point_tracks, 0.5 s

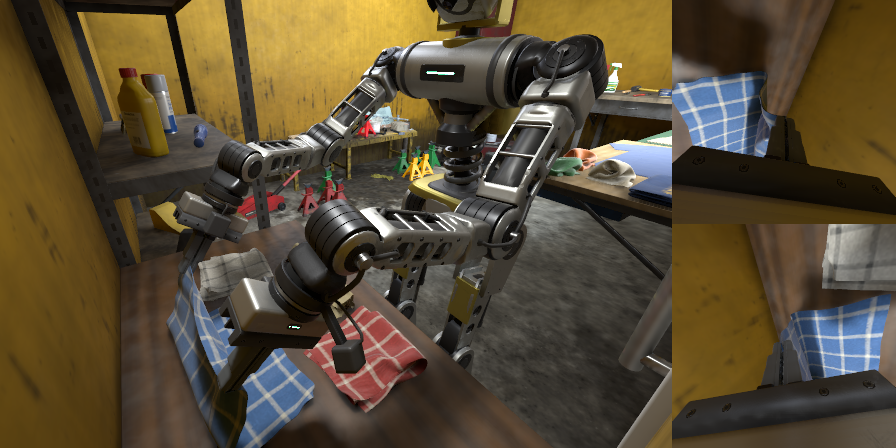R -264 75 566, -46 89 3, 69 34 64, 2. L -118 174 365, -60 77 21, -64 -31 -71, 2. Base. Camera 1269, -2 -89 -46
0: (217.3, 205.5, 0.563)
1: (180.5, 263.8, 0.559)
2: (192.6, 267.0, 0.573)
10: (291.7, 299.4, 0.340)
11: (223.4, 375.4, 0.358)
12: (240.0, 374.8, 0.373)
base: (0.000, 0.000, 0.000)

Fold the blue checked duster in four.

0: (237.7, 215.5, 0.598)
1: (207.1, 271.8, 0.599)
2: (217.3, 273.8, 0.612)
10: (319.4, 306.5, 0.378)
11: (261.0, 375.1, 0.400)
12: (275.1, 373.8, 0.416)
